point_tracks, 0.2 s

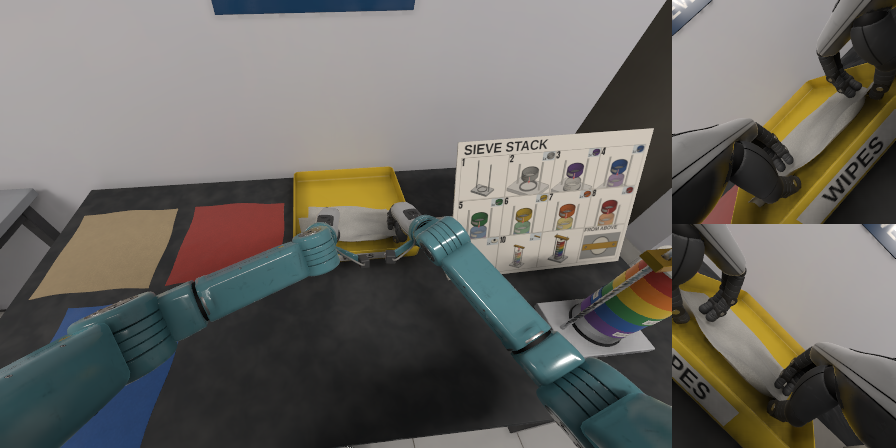R 147 19 717, -4 42 91, -15 -90 41, 18, tips 15 30 124, 21 63 125, 4 63 125. L -12 31 706, 1 41 91, -4 91 -41, 18, tips 15 -30 124, 21 -63 125, 4 -63 125. Base. Head 0 48. Camera 1352, 0 -67 -74
0: (406.7, 208.4, 0.608)
1: (395.5, 237.8, 0.709)
2: (391.9, 223.9, 0.725)
3: (0.015, 0.030, 0.124)
4: (0.021, 0.063, 0.125)
5: (0.004, 0.063, 0.125)
10: (328.7, 214.1, 0.597)
11: (329.9, 243.0, 0.698)
12: (330.7, 228.6, 0.714)
13: (0.015, -0.030, 0.124)
14: (0.021, -0.063, 0.125)
15: (0.004, -0.063, 0.125)
base: (0.000, 0.000, 0.000)
head: (0.001, 0.839)

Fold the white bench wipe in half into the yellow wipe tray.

0: (405.9, 204.5, 0.609)
1: (396.3, 238.7, 0.702)
2: (392.2, 225.1, 0.722)
3: (0.015, 0.029, 0.124)
5: (0.004, 0.064, 0.125)
10: (329.6, 210.3, 0.598)
11: (330.2, 244.0, 0.692)
12: (331.0, 229.9, 0.711)
13: (0.015, -0.030, 0.125)
14: (0.021, -0.064, 0.125)
